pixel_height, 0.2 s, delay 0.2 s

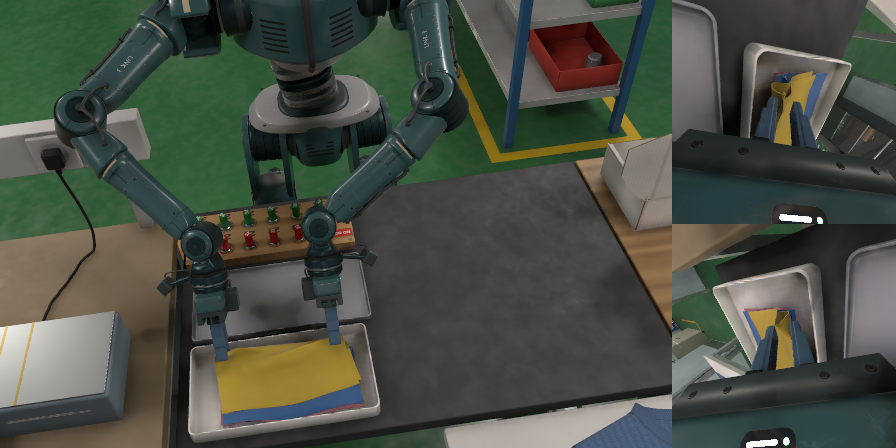R -284 1044 708, 8 83 -55, -9 55 83, 18. L -80 1043 732, 7 82 -56, 9 -57 -82, 18. Base. Camera 1097, -5 72 70, 100 7 0

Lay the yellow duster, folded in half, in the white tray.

R221346060 L333330061500500500500 B500500500
